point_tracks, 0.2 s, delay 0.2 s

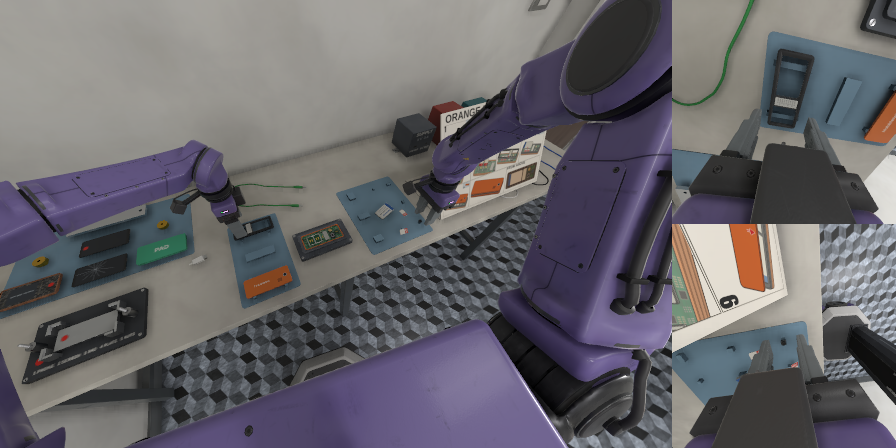R 262 -26 658, 0 58 81, 40 74 -53, 36. L -274 -1 627, 1 58 81, 41 74 -53, 62. Base. Head -17 54. Camera 1412, 0 -58 -81
0: (439.4, 184.6, 0.561)
1: (418.3, 207.4, 0.673)
2: (430.0, 221.1, 0.643)
10: (218.7, 192.9, 0.529)
11: (239.8, 233.8, 0.605)
12: (234.5, 212.0, 0.649)
base: (0.000, 0.000, 0.000)
head: (-0.299, 0.950)

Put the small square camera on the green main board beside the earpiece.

0: (437.3, 188.1, 0.573)
1: (418.8, 212.4, 0.680)
2: (426.2, 220.8, 0.661)
10: (218.8, 192.9, 0.529)
11: (239.9, 233.8, 0.605)
12: (234.6, 211.9, 0.649)
